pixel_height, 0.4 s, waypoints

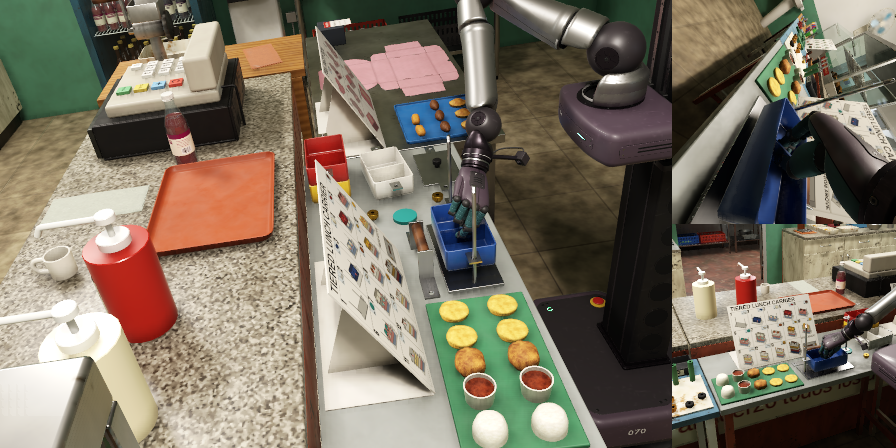R 169 808 1092, -41 91 -11, 1 -12 -99, 0, tips 15 39 124, 24 50 125, 7 52 126, -10 43 56, -22 42 51. Base. Camera 872, -7 56 82, 99 13 0

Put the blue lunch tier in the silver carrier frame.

R463238046501500501501t506535481i494482491m498483489r500499500l500500500 B500500500
